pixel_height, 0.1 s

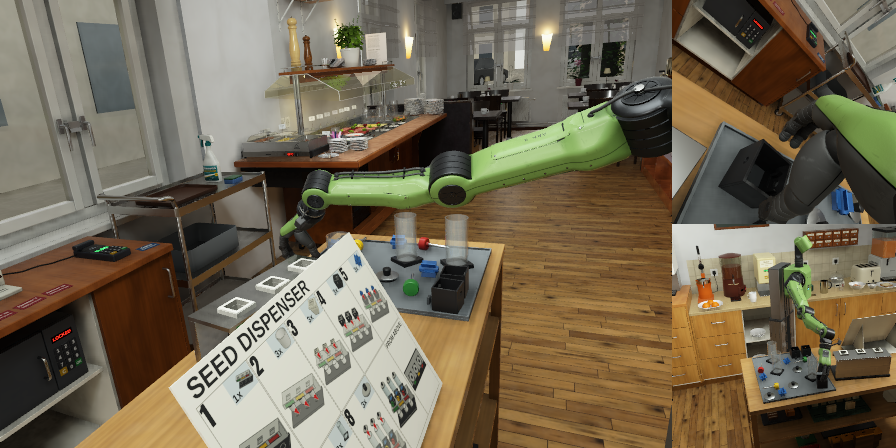R -118 437 1105, 16 97 19, -79 1 61, 72, tips 15 4 125, 24 90 126, 6 90 126, -10 40 66. Base. Camera 519, -2 30 95, 100 8 0

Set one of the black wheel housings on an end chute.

R303266059500499501499t500500500i500500500m500500500r500500499
